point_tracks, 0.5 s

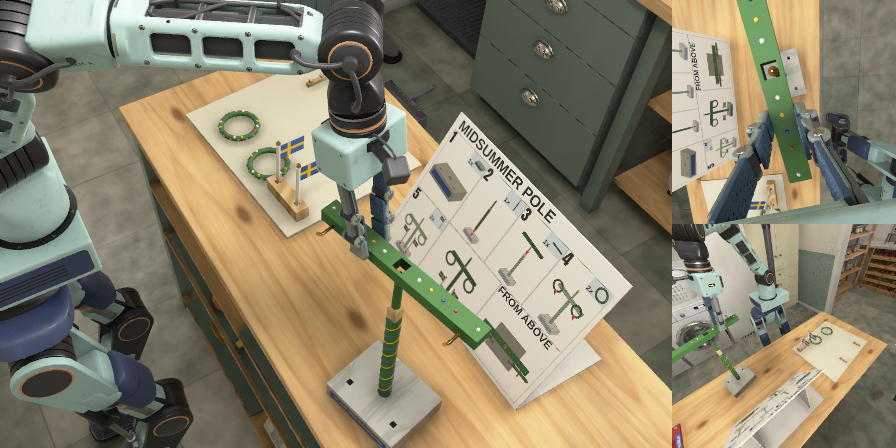R 43 14 952, 10 71 70, -73 53 -43, 27. Base. Camera 1168, 1 -62 -79
0: (361.7, 162.4, 0.869)
1: (381.6, 224.3, 0.963)
2: (355.7, 243.9, 0.942)
base: (0.000, 0.000, 0.000)

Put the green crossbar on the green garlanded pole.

0: (359.1, 193.8, 0.913)
1: (376.1, 251.9, 1.005)
2: (356.0, 267.4, 0.989)
